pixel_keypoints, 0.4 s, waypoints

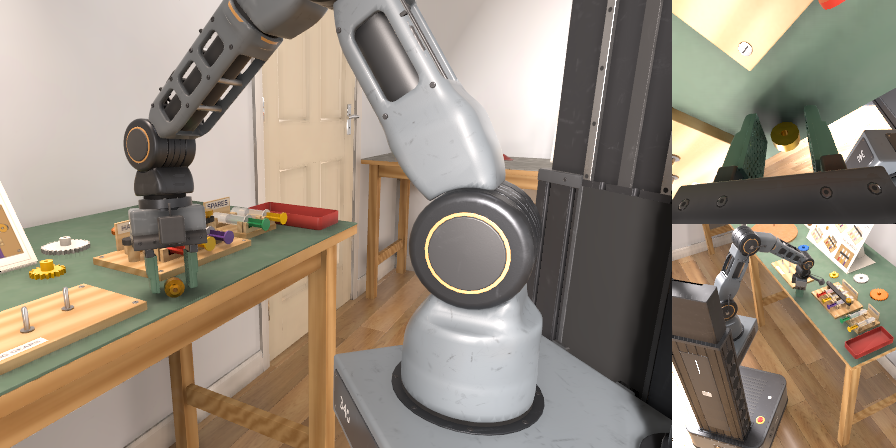R -231 79 659, 5 99 12, 89 -10 44, 39. Base. Camera 259, 1 -97 -24

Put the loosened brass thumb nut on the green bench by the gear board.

R329456498323584507350578492 B500500500
